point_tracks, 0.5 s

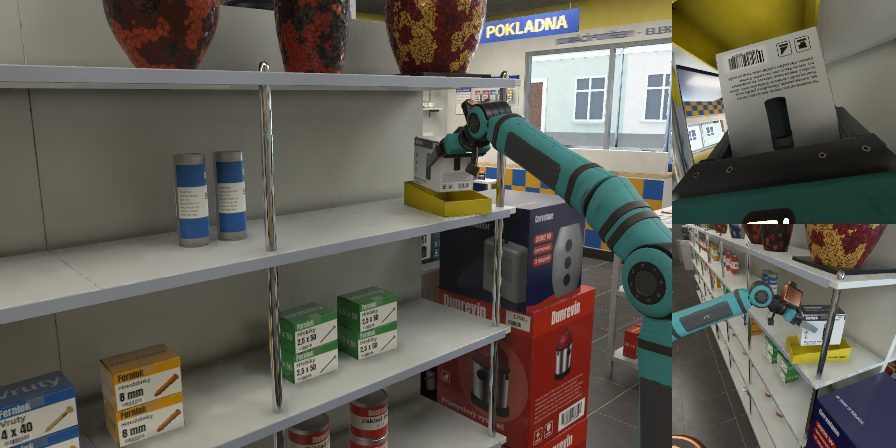R 299 -166 1547, -24 32 92, -96 7 -28, 99. Camera 1510, -2 -98 -19
0: (468.7, 139.9, 1.437)
1: (468.2, 159.3, 1.564)
2: (427.7, 161.3, 1.531)

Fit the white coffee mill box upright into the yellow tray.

0: (474.5, 161.4, 1.456)
1: (470.4, 180.2, 1.581)
2: (434.5, 182.5, 1.546)
